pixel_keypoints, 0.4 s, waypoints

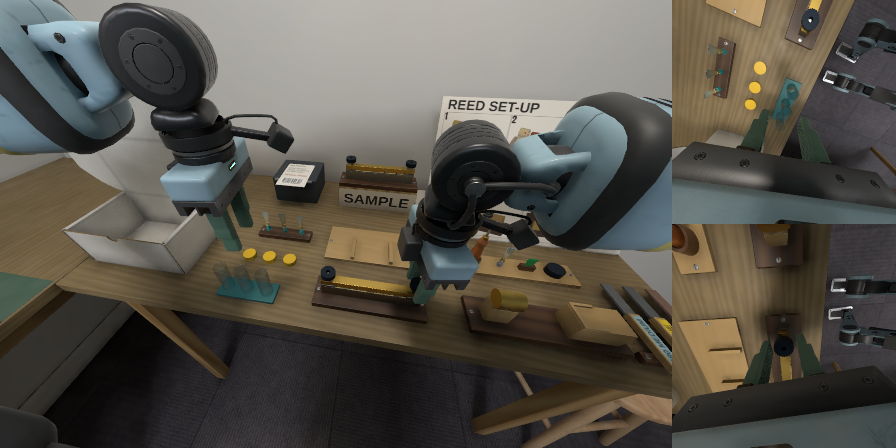R 131 97 360, 0 74 67, -1 67 -74, 33. L -145 11 336, 1 75 66, -4 66 -75, 40. Base. Camera 380, 0 -75 -67

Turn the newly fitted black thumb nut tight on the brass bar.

R602512512565576494595606527 L372395500 B500500500
